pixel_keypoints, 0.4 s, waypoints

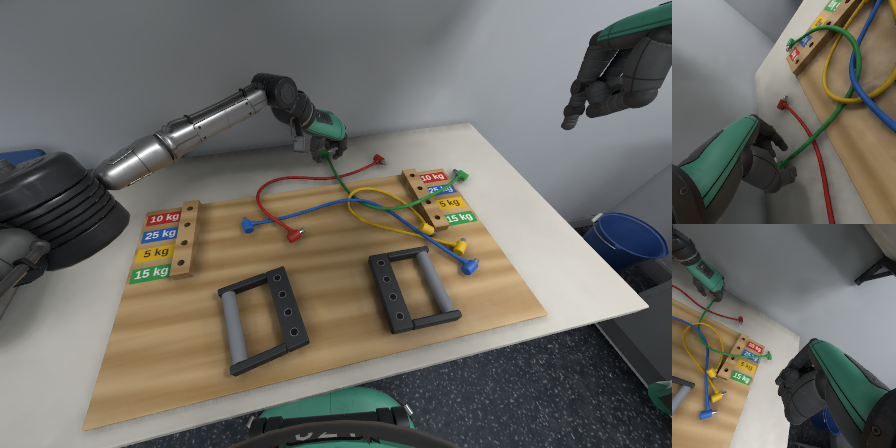R 295 -128 318, -1 62 78, -7 -78 62, 0, tips 21 44 80, 18 48 125, 6 43 74, -10 40 66, -22 38 60. L -21 -164 631, -10 39 92, -94 27 -21, 14, tips 15 -26 124, 15 -68 125, 6 -43 74, -10 -40 66, -22 -39 59. Base. Camera 436, 1 -61 -79

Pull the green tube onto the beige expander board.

R836153499t500500500i499500500m500500500r500500500l500500500 L498363550485411544500406546t501501501i500500500m500500500r500500500l500500500
